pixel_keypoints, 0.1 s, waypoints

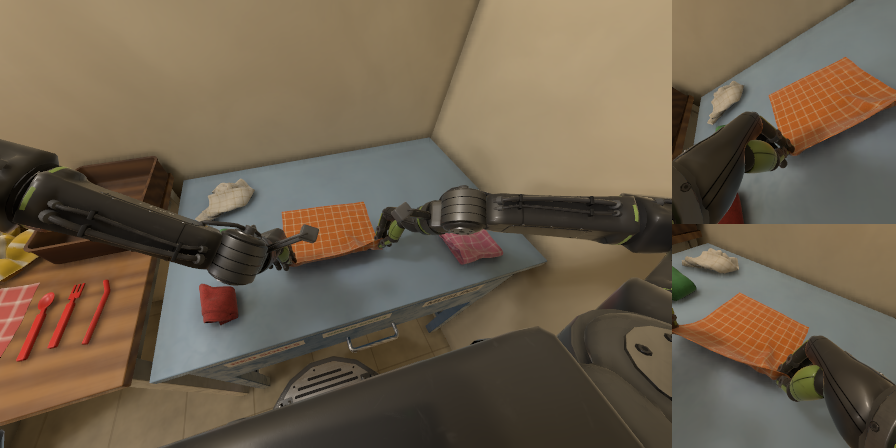R 110 47 572, -31 72 62, -27 -69 67, 0, tips 14 45 123, 22 51 126, 4 47 125, -12 46 122, -27 49 109. L -107 91 539, 22 63 74, 26 70 -67, 0, tips 14 -55 121, 24 -55 127, 5 -38 120, -12 -47 122, -28 -49 110. Base. Head -15 52. Camera 1374, 0 -61 -79

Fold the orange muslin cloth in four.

R566465504545527499542518500t507537476i497473486m502488493r500500500l500501500 L429504502453556502452545502t507470479i494531485m501502498r500500500l500499500 B500500500 E495500
